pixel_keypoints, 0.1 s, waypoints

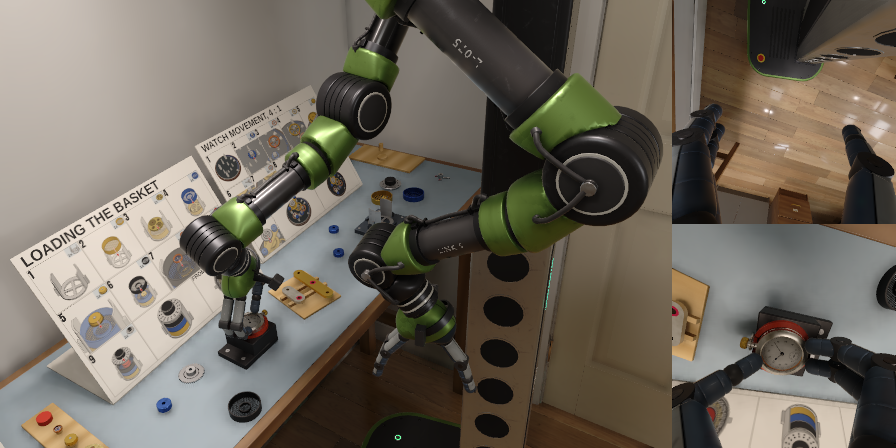R -162 185 1129, 7 84 53, -29 53 -80, 41, tips 0 -30 129, 12 28 131, -12 28 131. L 142 243 978, 5 83 55, 94 15 -32, 126, tips 0 75 145, 12 -74 147, -12 -74 147. Base. Camera 1649, -7 -84 -53

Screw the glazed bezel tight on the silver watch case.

R403570501421636492404657509t500517491i500487495m500487495 L588640499631737500542708499 B500500500
